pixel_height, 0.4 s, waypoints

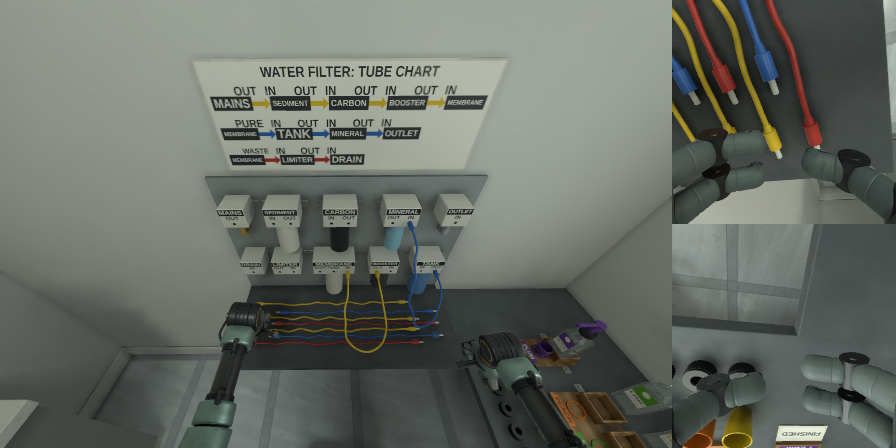R 440 803 236, 21 97 12, -20 -8 98, 22, tips 0 -20 130, 12 19 130, -12 19 131. L -269 787 336, -14 96 24, -35 18 -92, 22, tips 0 20 130, 12 -19 131, -12 -19 131. Base. Head 0 41. Camera 861, 0 66 75, 100 0 0

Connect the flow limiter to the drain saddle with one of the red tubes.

R475366061500500500501t500500500i500500500m500500500 L256332073500500500499t500500500i500500500m500500500 B500500500 E500501
